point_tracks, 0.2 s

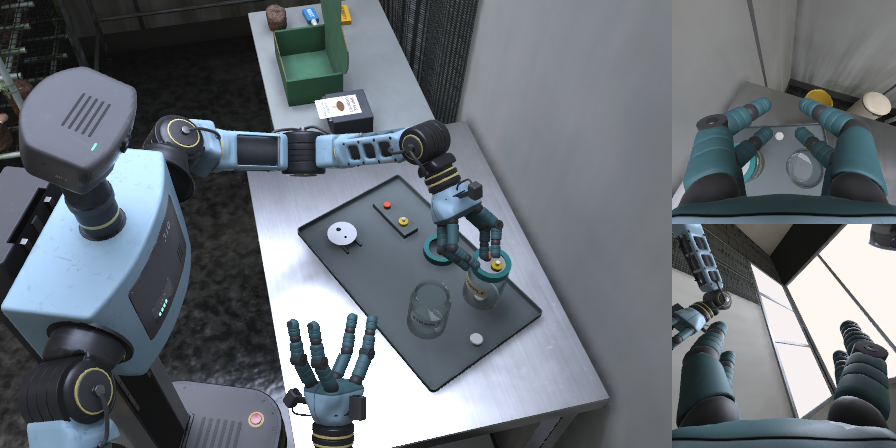R -2 146 873, 1 -100 6, -63 -5 -78, 112, tips 19 -66 131, 19 66 131, -19 66 131, -19 -66 131. L 248 58 1061, 43 90 2, -85 41 -33, 27, tips 19 23 130, 19 -21 129, -19 -21 129, -19 21 129. Base. Camera 1118, -1 -63 -78
0: (332.4, 411.1, 0.866)
1: (360.9, 322.0, 0.924)
2: (302.3, 329.2, 0.822)
3: (0.019, -0.066, 0.131)
4: (0.019, 0.066, 0.131)
5: (-0.019, 0.066, 0.131)
6: (-0.019, -0.066, 0.131)
10: (448.7, 193.9, 1.059)
11: (467.6, 262.5, 1.053)
12: (488.7, 250.9, 1.068)
13: (0.019, 0.023, 0.130)
14: (0.019, -0.021, 0.129)
15: (-0.019, -0.021, 0.129)
16: (-0.019, 0.021, 0.129)
base: (0.000, 0.000, 0.000)

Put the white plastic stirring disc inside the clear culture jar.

0: (345.4, 397.6, 0.918)
1: (358.2, 318.5, 1.003)
2: (354.5, 315.9, 0.874)
10: (454.4, 210.6, 1.057)
11: (473.0, 279.3, 1.061)
12: (496.0, 262.7, 1.084)
13: (0.019, 0.027, 0.131)
14: (0.019, -0.027, 0.131)
15: (-0.019, -0.027, 0.131)
16: (-0.019, 0.027, 0.131)
